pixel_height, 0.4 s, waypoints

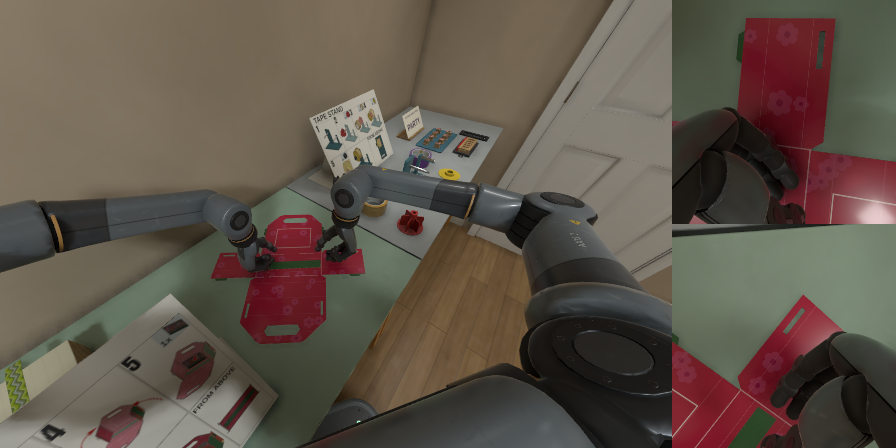R -32 508 386, -71 70 -8, 71 71 0, 24, tips 16 27 123, 25 67 125, 6 67 125, -13 40 67. L -195 537 398, 49 71 50, 50 -70 51, 12, tips 17 -32 123, 25 -61 124, 6 -61 125, -13 -40 67. Base. Head -16 46. Camera 564, 0 72 70, 100 0 0

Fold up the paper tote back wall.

R325244082500500500503t500498500i500502500m500502500r500500499 L270255018500500500511t500500500i500500500m500478504r500500500 B500500500
